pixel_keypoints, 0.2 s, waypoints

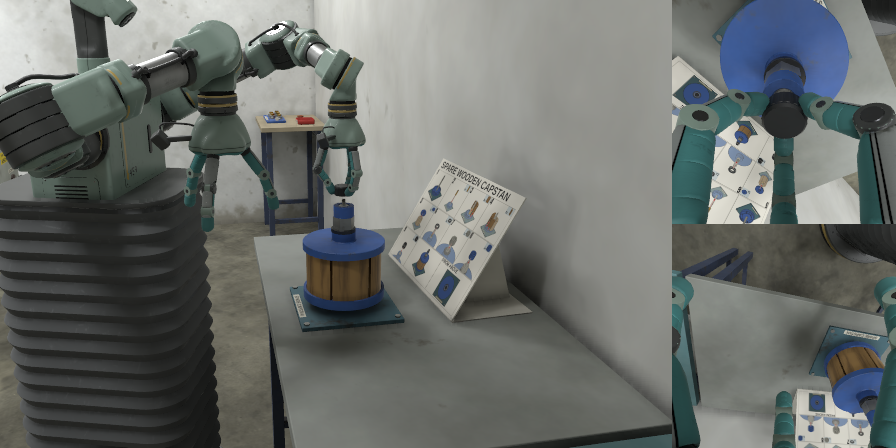R -179 -27 989, 0 95 30, 12 -30 95, 142, tips 0 -82 147, 71 41 147, -71 41 147. L 14 -77 1315, 1 95 30, -100 3 -6, 28, tips 0 21 146, 19 -11 146, -19 -11 146. Base. Camera 599, 0 -95 -30

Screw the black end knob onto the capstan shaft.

R383362500372496500402454500 L505361501499445502514444501t500476487i472519480m529519479 B500500500
